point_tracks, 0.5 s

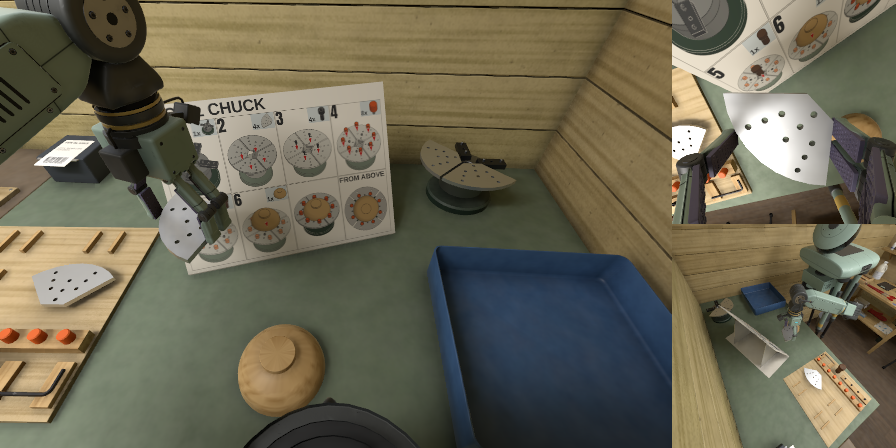R -215 -7 437, 0 71 71, 94 23 -23, 97. Base. Head -2 45. Camera 1331, 0 -71 -71
0: (147.8, 143.5, 0.352)
1: (151.7, 209.1, 0.450)
2: (219.3, 227.8, 0.423)
base: (0.000, 0.000, 0.000)
head: (-0.035, 0.785)

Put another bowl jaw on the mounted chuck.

0: (147.2, 143.0, 0.350)
1: (154.1, 209.6, 0.448)
2: (215.9, 226.8, 0.423)
base: (-0.034, -0.082, -0.238)
head: (-0.037, 0.786)
